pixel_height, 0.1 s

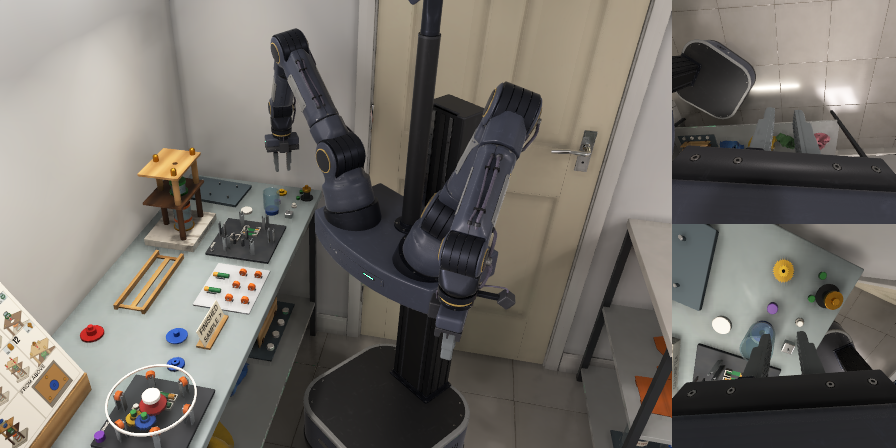R -170 1014 1863, 0 100 -1, 97 0 26, 30. L 230 839 829, 1 100 0, -35 0 -94, 22. Base. Camera 1165, 1 56 83, 100 -2 0

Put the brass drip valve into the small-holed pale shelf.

R292170126500519499500 L447346326 B500500500
